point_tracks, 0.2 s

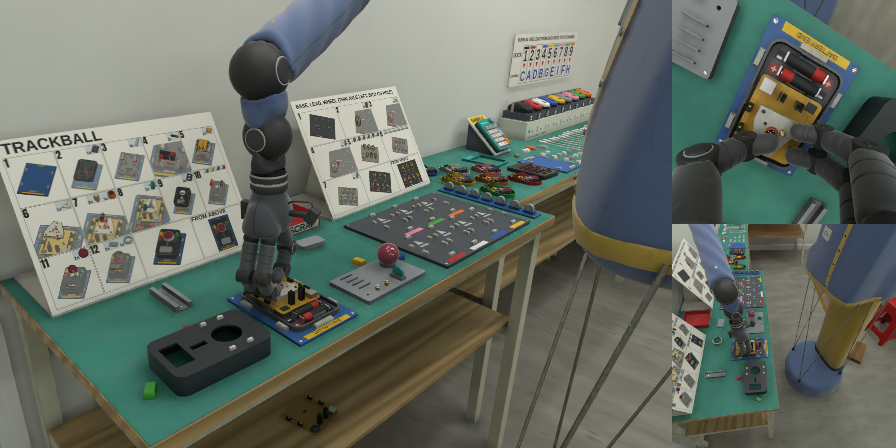R -110 110 930, -2 93 36, -33 34 -88, 10, tips 0 -18 159, 15 16 161, -15 13 159. Camera 483, 3 -92 -38
0: (268.9, 221.6, 0.886)
1: (274.4, 283.1, 0.943)
2: (266.7, 290.9, 0.917)
3: (0.000, -0.018, 0.159)
4: (0.015, 0.016, 0.161)
5: (-0.015, 0.013, 0.159)

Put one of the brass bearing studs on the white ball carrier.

0: (268.7, 218.8, 0.885)
1: (274.4, 280.5, 0.942)
2: (266.4, 288.4, 0.915)
3: (0.000, -0.019, 0.159)
4: (0.015, 0.015, 0.161)
